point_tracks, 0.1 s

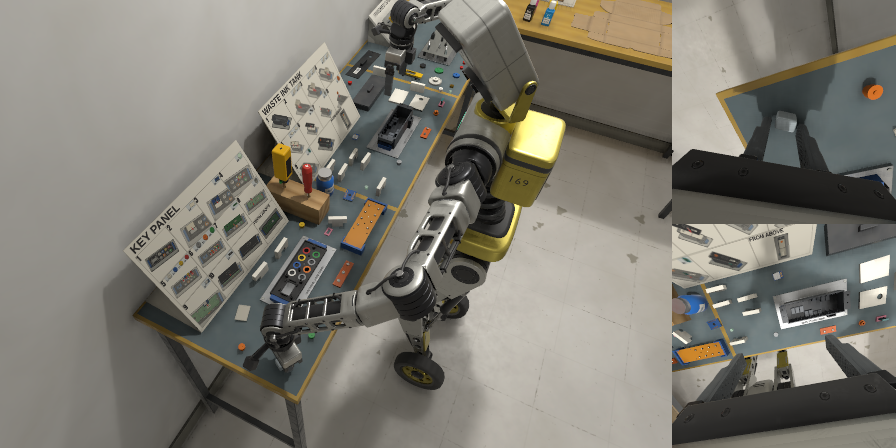R 181 -436 1404, -2 62 78, 44 -70 56, 110. L -126 332 1124, -1 62 78, -55 -66 51, 35. Base. Camera 1960, 2 -62 -78
0: (399.5, 43.4, 1.310)
1: (386.5, 91.4, 1.368)
2: (402.1, 69.0, 1.441)
10: (279.2, 338.1, 1.030)
11: (277.6, 350.0, 1.138)
12: (288.9, 368.3, 1.109)
base: (0.000, 0.000, 0.000)

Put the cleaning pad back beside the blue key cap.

0: (399.6, 43.4, 1.310)
1: (386.5, 91.4, 1.367)
2: (402.1, 69.0, 1.441)
10: (279.2, 337.9, 1.030)
11: (276.7, 348.4, 1.140)
12: (289.8, 369.7, 1.107)
